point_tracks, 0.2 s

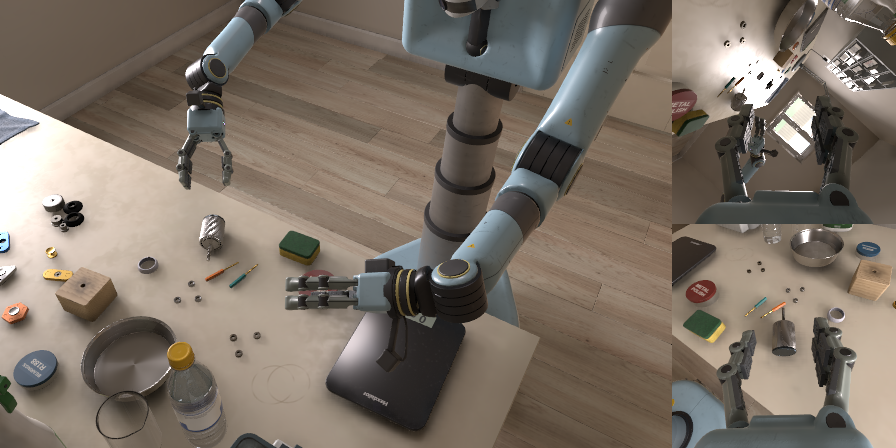R -251 -81 1104, 4 97 -26, -100 4 -2, 64. L -48 106 846, -91 8 41, -41 -20 -89, 66. Camera 835, 0 -71 -70
0: (205.6, 123.5, 1.134)
1: (226.6, 180.1, 1.104)
2: (182.8, 181.8, 1.103)
10: (379.2, 292.5, 0.798)
11: (288.5, 292.4, 0.808)
12: (315.8, 297.4, 0.885)

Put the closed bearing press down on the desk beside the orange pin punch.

done
